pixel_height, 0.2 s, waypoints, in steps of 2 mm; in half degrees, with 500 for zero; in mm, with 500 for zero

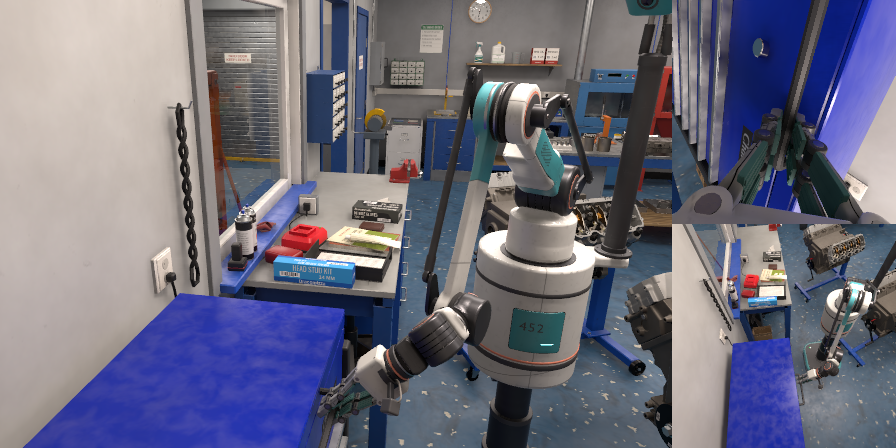R -1 662 804, -71 69 14, -68 -72 13, 13. Camera 1775, 0 34 94, 100 -1 0

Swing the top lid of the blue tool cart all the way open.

R331406558500500500487
